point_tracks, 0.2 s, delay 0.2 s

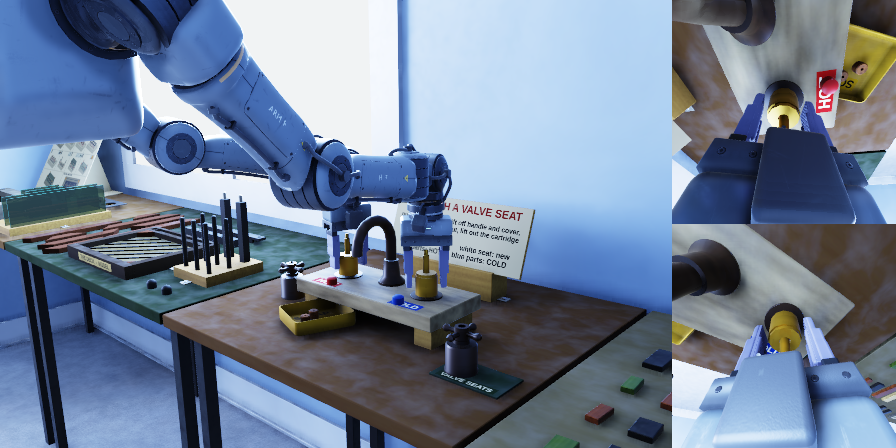R 173 107 1241, 4 97 23, 100 -2 -8, 54. L 27 78 1387, 4 97 23, -90 13 -41, 54. Base. Camera 496, -4 -97 -23
0: (424.8, 217.8, 1.214)
1: (405.7, 279.0, 1.244)
2: (444.6, 278.6, 1.238)
10: (345.6, 204.5, 1.359)
11: (331.8, 262.0, 1.372)
12: (362.8, 256.8, 1.402)
base: (0.000, 0.000, 0.000)

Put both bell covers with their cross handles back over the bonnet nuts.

0: (425.2, 212.7, 1.211)
1: (406.0, 274.1, 1.241)
2: (445.1, 273.8, 1.234)
10: (345.1, 201.0, 1.358)
11: (331.5, 258.8, 1.369)
12: (361.9, 253.3, 1.402)
